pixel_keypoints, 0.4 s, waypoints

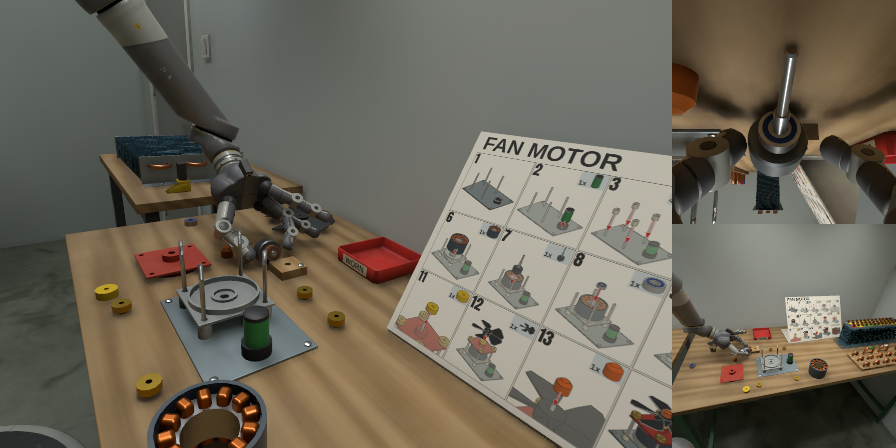R -126 38 709, 46 82 -33, 79 -22 57, 56, tips 0 -41 176, 30 124 157, 0 38 178, -30 125 157. Camera 1111, 5 -94 -33

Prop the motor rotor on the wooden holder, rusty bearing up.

R411427446416525484449512475t500506500i500500500m500495501r500500500
